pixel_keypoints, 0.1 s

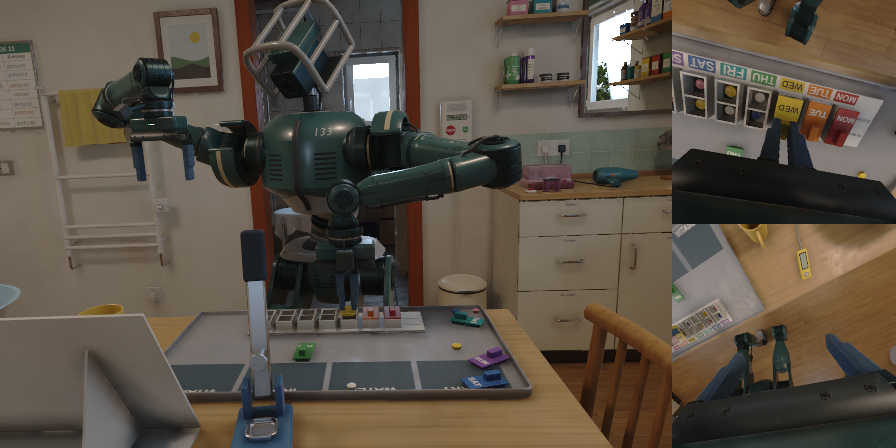R -366 -105 1041, 5 98 19, -96 -1 30, 110. L 24 153 947, 5 98 19, 100 -4 -8, 11. Base. Camera 1191, -5 -98 -19

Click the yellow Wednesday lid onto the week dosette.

R323340500 L509533500517622501506622500 B500500500
